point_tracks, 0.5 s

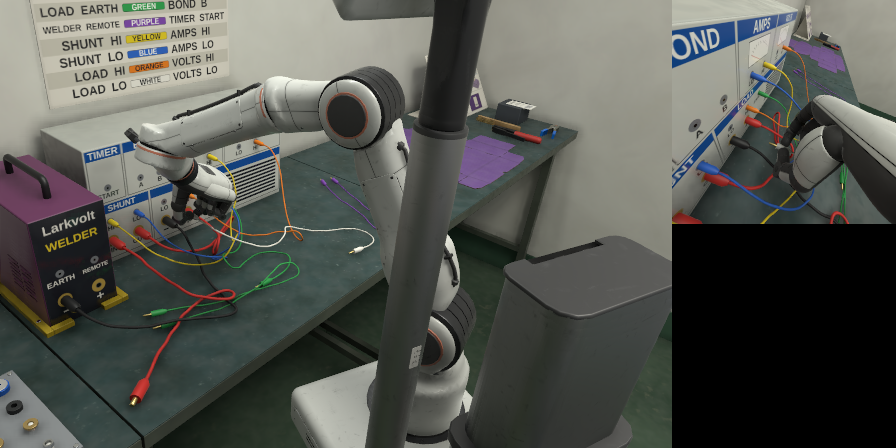R -325 -11 1234, -32 72 62, 63 -32 70, 0, tips 25 53 154, 26 77 156, 9 64 89, -14 61 80, -31 59 72. Base. Camera 717, 8 -87 -49
0: (201.7, 177.9, 1.160)
1: (189.5, 219.8, 1.227)
2: (196.7, 217.0, 1.241)
3: (0.025, 0.053, 0.154)
4: (0.026, 0.077, 0.156)
5: (0.009, 0.064, 0.089)
6: (-0.014, 0.061, 0.080)
7: (-0.031, 0.059, 0.072)
base: (0.000, 0.000, 0.000)

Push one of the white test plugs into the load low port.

0: (201.3, 180.0, 1.165)
1: (189.3, 221.3, 1.232)
2: (196.4, 218.5, 1.246)
3: (0.027, 0.065, 0.148)
4: (0.028, 0.067, 0.150)
5: (0.009, 0.065, 0.086)
6: (-0.015, 0.062, 0.077)
7: (-0.031, 0.060, 0.071)
